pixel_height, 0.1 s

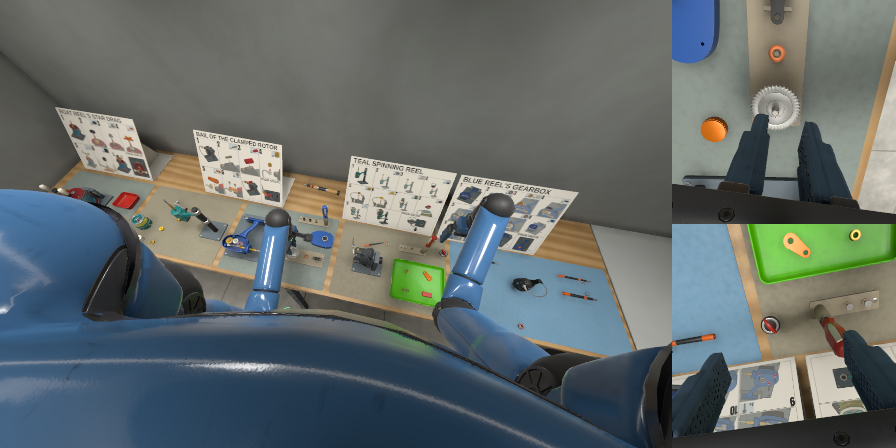R 435 732 332, 0 100 0, -98 0 21, 94. L -182 832 346, -1 100 0, -36 -1 -93, 27. Base. Camera 936, 0 88 48, 100 0 0

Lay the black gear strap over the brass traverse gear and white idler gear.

R457240204 L302250090500492499500 B500500500
